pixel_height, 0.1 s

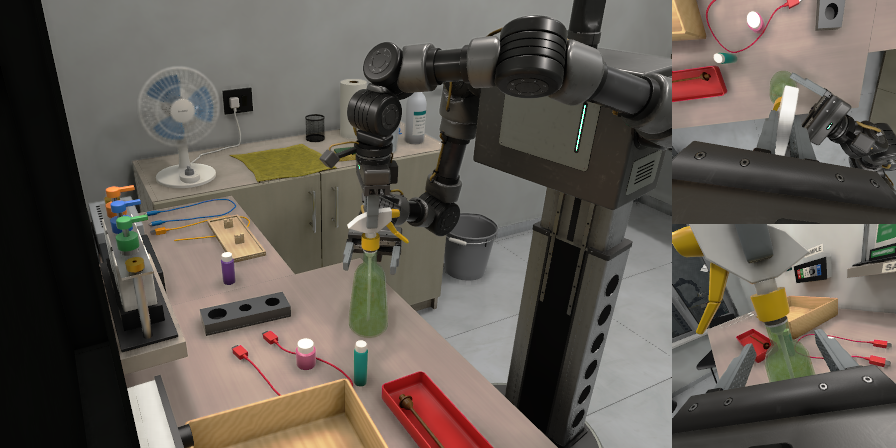R 66 602 999, -17 7 -98, -99 0 17, 83. L 66 497 997, 0 100 1, -10 -1 100, 17. Base. Camera 752, 0 45 89, 100 0 0

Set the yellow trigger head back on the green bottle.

R368278120515502498500 L370219253500500500495 B500500500
